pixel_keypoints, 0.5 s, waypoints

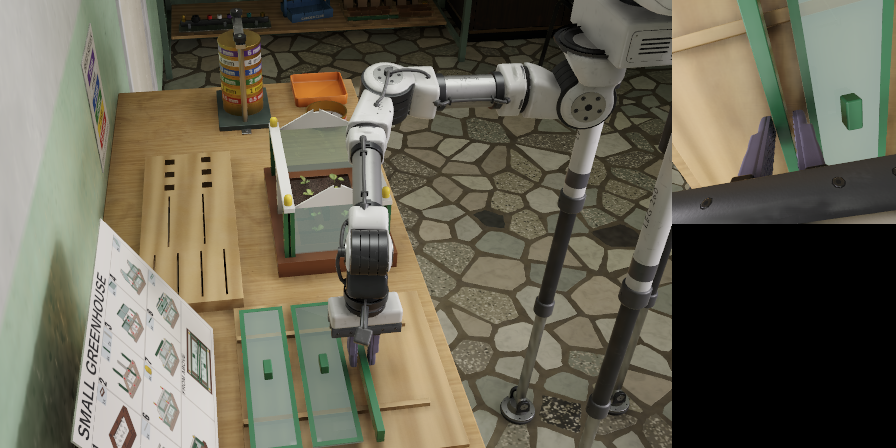R 43 219 1319, -2 79 61, -99 7 -13, 19. Base. Camera 1013, 1 -79 -61

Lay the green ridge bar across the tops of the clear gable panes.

R529599488532680487519681489 B500500500
